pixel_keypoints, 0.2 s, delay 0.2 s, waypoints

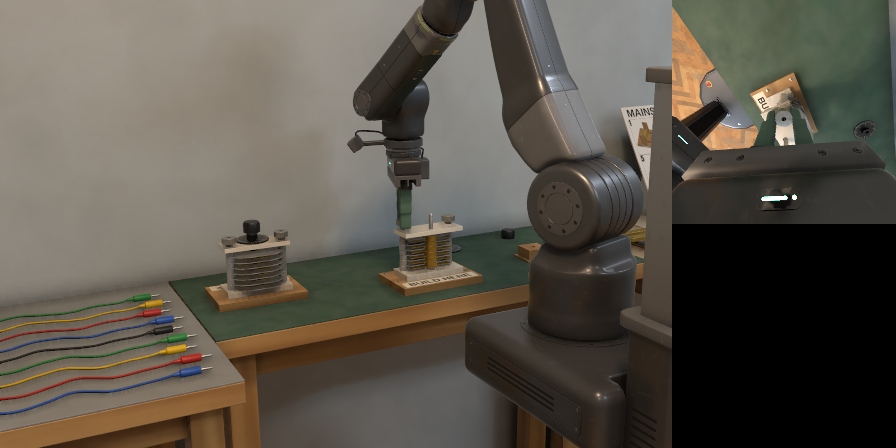R 126 -7 1523, 3 97 25, -6 -24 97, 22. Base. Camera 494, -3 -97 -25

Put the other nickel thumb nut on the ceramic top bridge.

R566397500562495509570491490 B501500500
